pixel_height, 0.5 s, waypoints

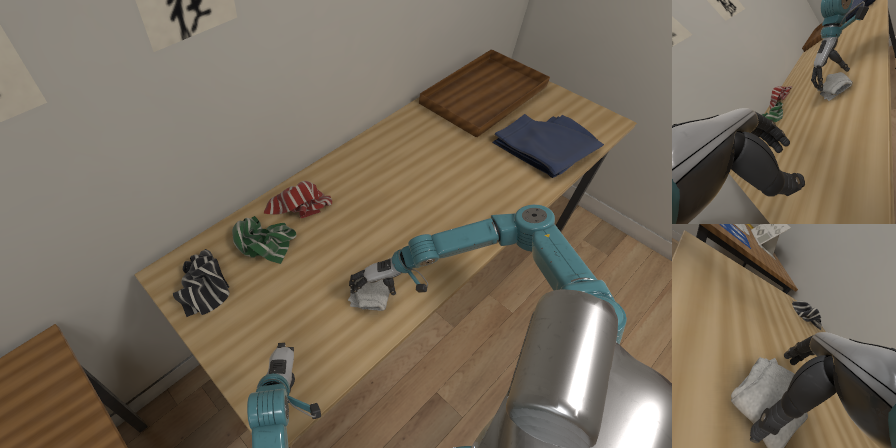R 87 1171 695, -10 100 0, -99 -10 5, 96, tips 15 -12 123, 21 106 124, 4 105 125. L -130 1052 407, 0 99 17, 4 17 -98, 46, tips 15 -17 124, 21 -77 125, 4 -77 125. Base. Camera 1223, -1 78 63, 100 2 0

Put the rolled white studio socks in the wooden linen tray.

R372294024500500500500t500500500i500500500m500500500 L287371171500500500499t500500500i500500500m500500500 B500500500
